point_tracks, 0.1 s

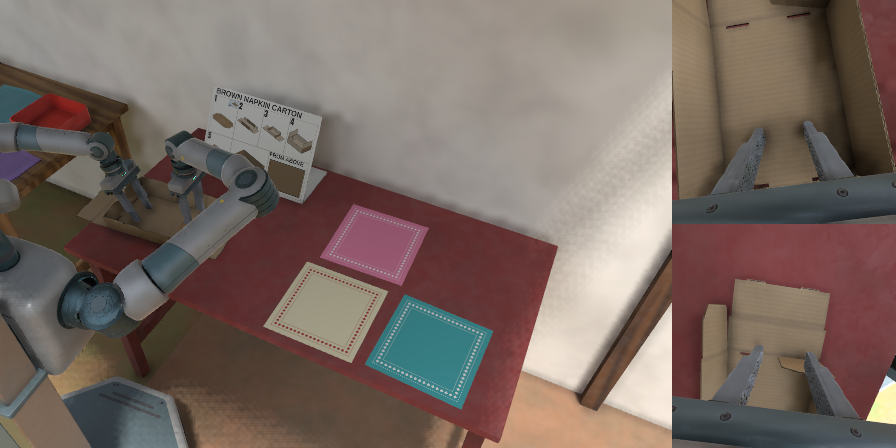R -438 -32 1809, -3 72 70, -36 64 -68, 59. L -638 -41 1927, 30 76 58, -36 65 -67, 55. Base. Camera 2158, 2 -71 -70
0: (187.5, 183.1, 1.726)
1: (199.8, 204.8, 1.836)
2: (186.6, 220.9, 1.783)
10: (122.7, 181.5, 1.858)
11: (134.6, 218.0, 1.902)
12: (147.9, 203.4, 1.952)
base: (0.000, 0.000, 0.000)

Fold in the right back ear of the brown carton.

0: (198.3, 171.9, 1.764)
1: (209.8, 193.8, 1.874)
2: (197.6, 208.9, 1.823)
10: (123.4, 183.3, 1.863)
11: (135.3, 219.6, 1.908)
12: (148.5, 205.0, 1.958)
